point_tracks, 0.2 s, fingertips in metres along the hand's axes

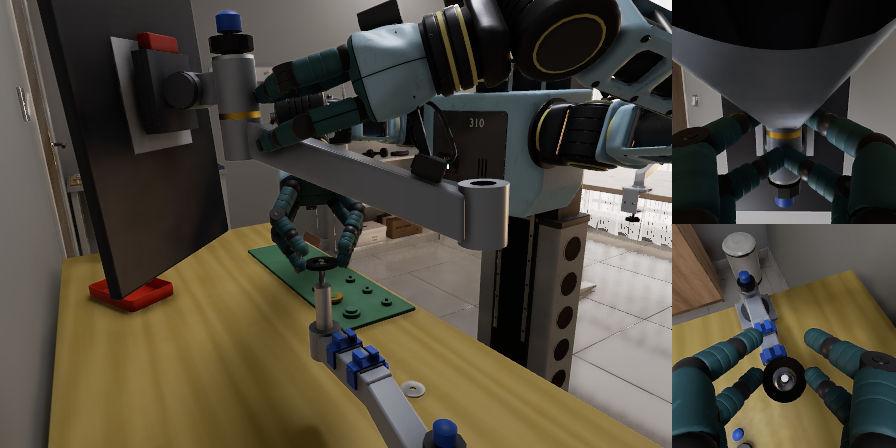R -16 31 509, 14 85 -51, -99 8 -14, 31, tips 19 -24 131, 19 23 131, -19 25 131, -19 -25 131. L -53 -91 376, -92 25 30, -24 26 -94, 25, tips 20 20 129, 19 -21 131, -19 -5 124, -19 5 124. Base. Camera 1180, -4 -96 -27
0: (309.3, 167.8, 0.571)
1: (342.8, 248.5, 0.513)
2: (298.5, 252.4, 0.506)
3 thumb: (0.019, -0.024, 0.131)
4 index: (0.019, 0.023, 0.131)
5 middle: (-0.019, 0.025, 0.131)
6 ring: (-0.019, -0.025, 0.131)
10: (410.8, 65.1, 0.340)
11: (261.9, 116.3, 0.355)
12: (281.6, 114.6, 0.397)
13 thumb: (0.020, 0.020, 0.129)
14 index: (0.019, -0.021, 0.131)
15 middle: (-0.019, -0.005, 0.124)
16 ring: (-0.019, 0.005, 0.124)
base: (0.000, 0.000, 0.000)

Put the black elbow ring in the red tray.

0: (309.8, 154.8, 0.568)
1: (343.8, 234.4, 0.510)
2: (298.7, 238.2, 0.503)
4 index: (0.019, 0.024, 0.131)
5 middle: (-0.019, 0.018, 0.129)
6 ring: (-0.019, -0.018, 0.130)
10: (413.6, 62.2, 0.341)
11: (267.1, 109.4, 0.362)
12: (280.2, 108.8, 0.390)
13 thumb: (0.019, -0.008, 0.115)
14 index: (0.019, 0.021, 0.103)
15 middle: (-0.019, 0.018, 0.108)
16 ring: (-0.019, -0.019, 0.107)
